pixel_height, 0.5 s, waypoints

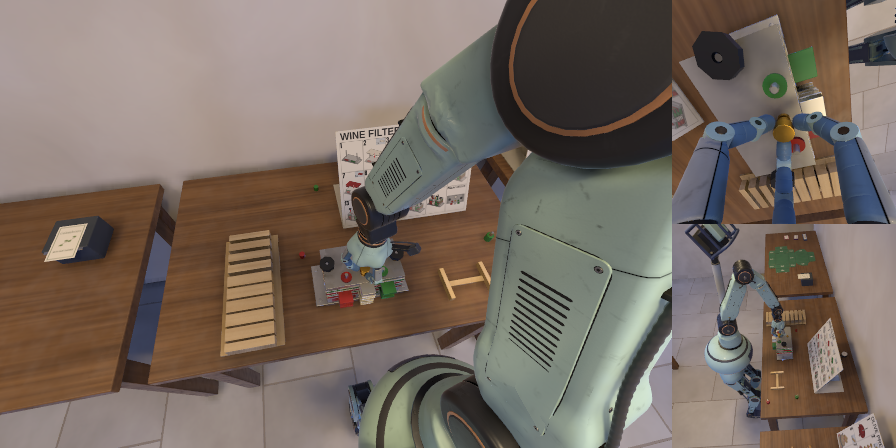R 70 612 284, -1 100 0, -61 0 -80, 24, tips 0 -20 146, 18 9 146, -17 10 146. Base. Head -10 56. Camera 754, 0 83 56, 100 0 0

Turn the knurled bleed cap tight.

R364267142501402500482t500507497i490494496m509495496 B501499500
